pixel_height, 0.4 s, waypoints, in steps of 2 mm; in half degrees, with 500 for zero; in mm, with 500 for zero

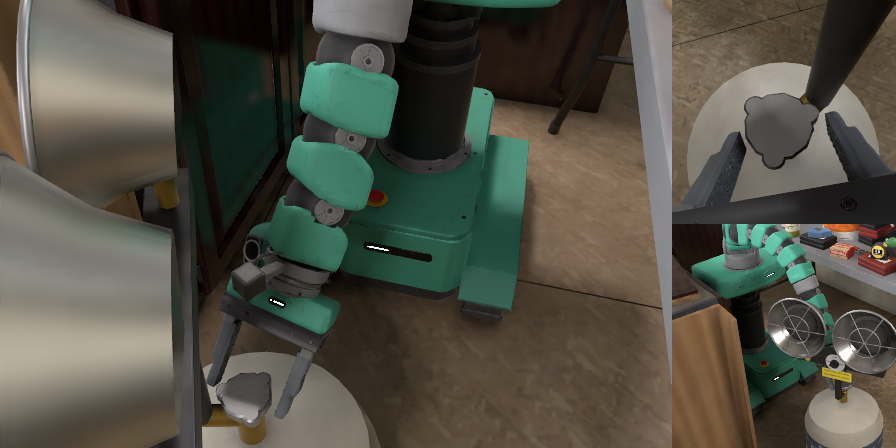R -86 605 358, -35 76 -55, -91 -13 39, 70. Camera 1067, 1 71 71, 100 -1 0

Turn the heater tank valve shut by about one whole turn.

R248388231499495499474
